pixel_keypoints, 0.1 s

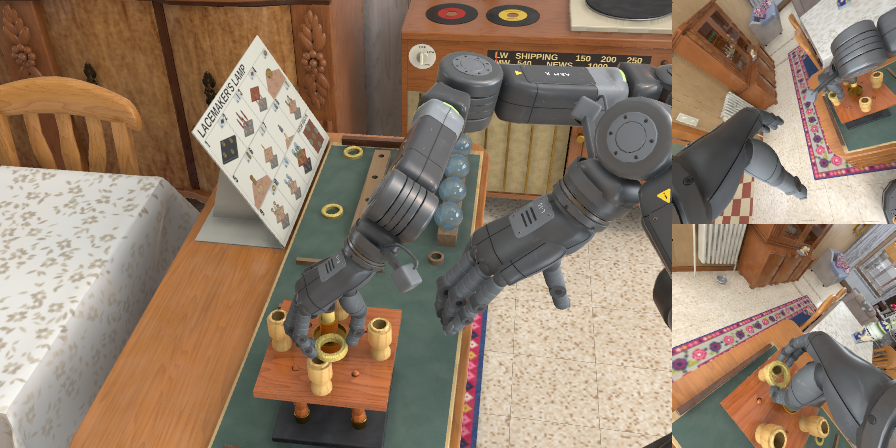R -7 157 1045, 7 79 61, -98 16 -10, 39, tips 16 19 124, 24 73 125, 6 73 125, -10 42 57, -22 42 51. L 172 81 796, 6 79 61, 100 -7 0, 96, tips 15 12 123, 21 -106 124, 4 -106 125, -13 -107 122, -28 -104 102. Base. Camera 994, -6 -79 -61

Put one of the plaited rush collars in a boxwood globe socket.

R475582508498676507466685508t501508499i499496499m500497499r500500500l501499500 L676478500 B500500500
